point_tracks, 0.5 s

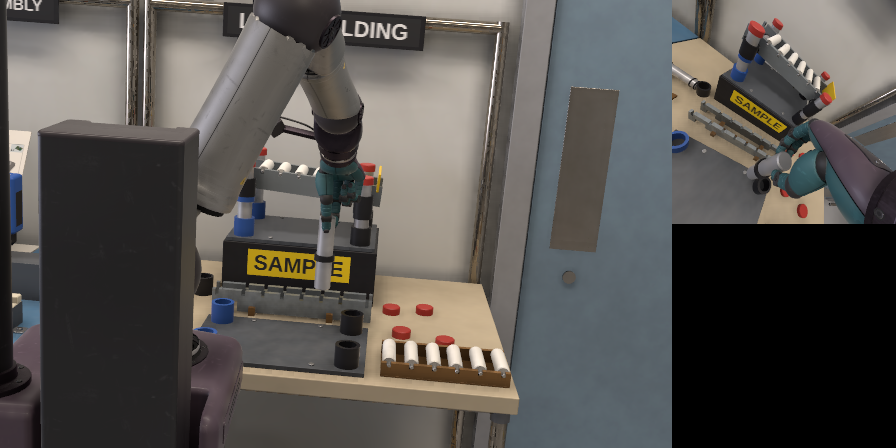R -14 -4 1473, -7 97 24, 11 -23 97, 21, tips 15 28 124, 23 65 125, 6 63 125, -10 43 56, -22 42 51. Camera 1408, 7 -97 -23
0: (331.6, 151.9, 1.444)
1: (325.7, 223.7, 1.453)
2: (328.4, 218.2, 1.493)
3: (0.015, 0.028, 0.124)
4: (0.023, 0.065, 0.125)
5: (0.006, 0.063, 0.125)
6: (-0.010, 0.043, 0.056)
7: (-0.022, 0.042, 0.051)

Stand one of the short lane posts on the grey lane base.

0: (364.2, 171.0, 1.447)
1: (358.6, 241.5, 1.463)
2: (359.3, 237.6, 1.489)
3: (0.016, 0.041, 0.120)
4: (0.022, 0.059, 0.123)
5: (0.006, 0.058, 0.122)
